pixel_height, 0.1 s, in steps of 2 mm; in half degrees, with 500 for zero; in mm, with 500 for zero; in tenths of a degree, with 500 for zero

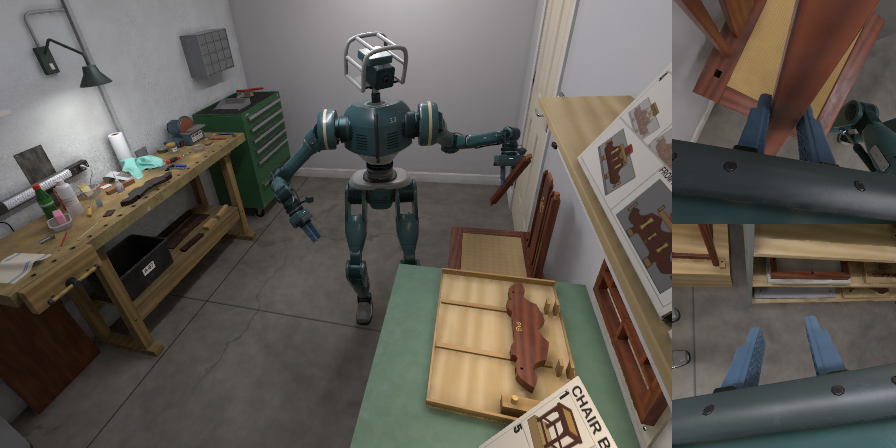R -163 817 1193, 52 75 -40, -20 -35 -92, 41. L 669 796 1455, -10 90 -42, -99 -9 5, 26. Base. Camera 1713, -6 54 84, 99 10 0

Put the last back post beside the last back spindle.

R315236448 L510184454483506501475 B500500500
